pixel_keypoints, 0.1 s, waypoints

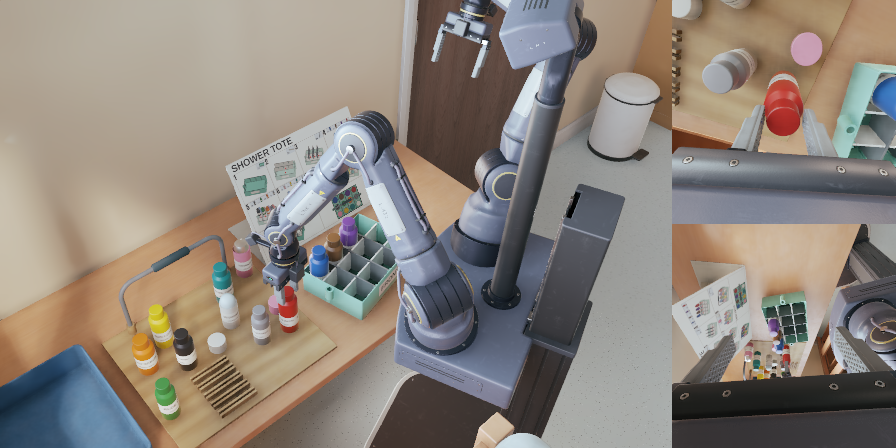R 307 -408 1763, -24 87 43, 77 44 -46, 110. L -116 166 1654, 0 71 70, 57 -58 59, 41. Base. Camera 1412, 0 -72 -70

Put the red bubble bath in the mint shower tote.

R633192500 L448551501457593497446609504 B500500500
